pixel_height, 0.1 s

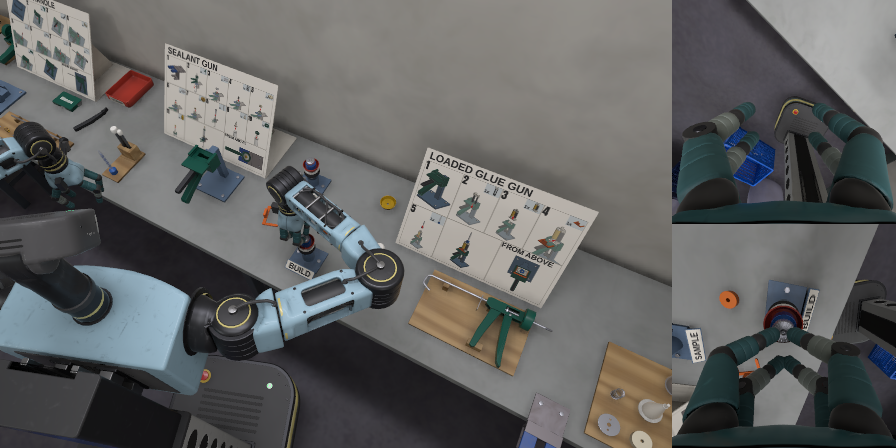R -150 1052 602, 0 100 0, -32 0 -95, 6, tips 19 -12 128, 19 11 128, -19 5 130, -19 -5 130. L -716 988 697, 0 100 0, 98 0 20, 59, tips 19 37 131, 19 -38 131, -19 -37 131, -19 37 131. Base. Camera 1180, -4 86 51, 100 5 0

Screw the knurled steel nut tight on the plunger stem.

R299231125500566500494t500517491i500472483m500469477r500531477 L084195191500500500499t500500500i500500500m500500500r500500500 B500500500
